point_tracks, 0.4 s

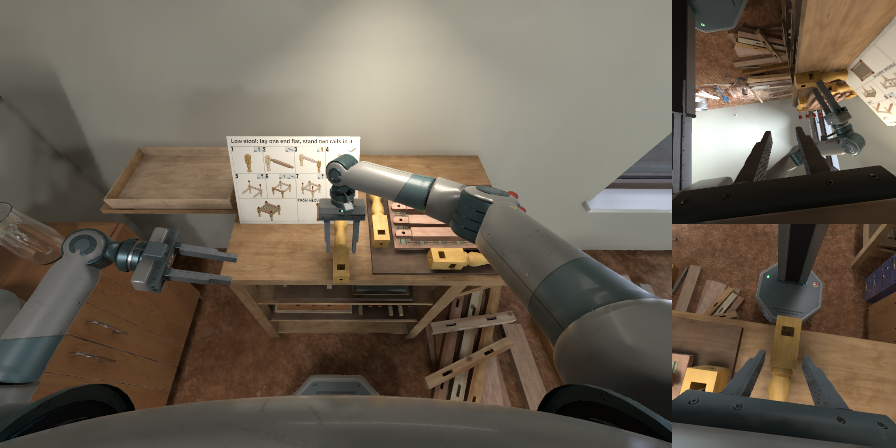R 16 75 836, -1 82 57, -100 0 -1, 68. L -242 101 605, 94 20 28, 0 -81 58, 44. Base. Head 0 54. Camera 791, 0 -58 -81
0: (340.9, 214.8, 0.768)
1: (354.3, 247.2, 0.836)
2: (326.1, 247.1, 0.836)
10: (168.8, 259.5, 0.572)
11: (231.1, 255.4, 0.624)
12: (224.7, 281.0, 0.587)
base: (0.000, 0.000, 0.000)
head: (0.001, 0.949)

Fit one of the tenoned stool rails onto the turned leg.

0: (366.4, 189.3, 0.730)
1: (366.7, 222.1, 0.815)
2: (349.6, 224.8, 0.793)
10: (168.8, 259.5, 0.571)
11: (231.1, 255.4, 0.624)
12: (224.7, 281.1, 0.587)
